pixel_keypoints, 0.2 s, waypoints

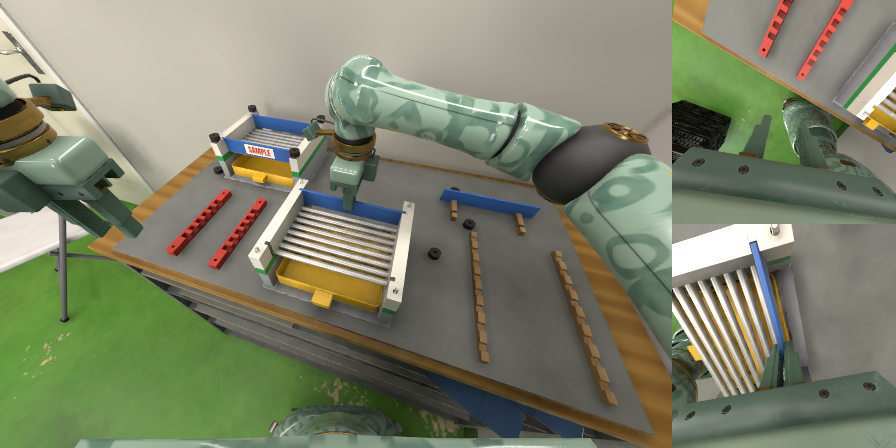R 28 -45 470, 0 64 77, 31 -73 61, 5. L -301 4 303, 0 64 77, 100 1 -1, 36. Base. Head 0 50. Camera 455, 0 -64 -77

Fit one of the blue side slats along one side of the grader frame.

R516392501510476490515458510 L182385499 B500500500
